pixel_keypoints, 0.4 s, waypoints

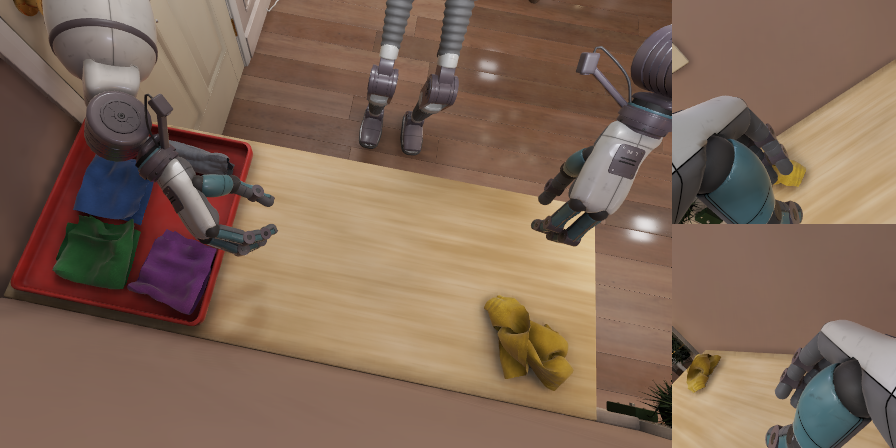R -123 -15 634, 80 8 59, 6 98 -21, 32, tips 21 32 153, 30 84 154, 6 84 155. L 350 -22 616, -12 36 93, 28 -88 38, 32, tips 21 -32 153, 30 -84 154, 6 -84 155. Base. Camera 765, 3 -29 -96

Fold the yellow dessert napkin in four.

R394478557466452491469499482t500500500i500500500m500500500 L765427500709457502707501499t500499500i500500500
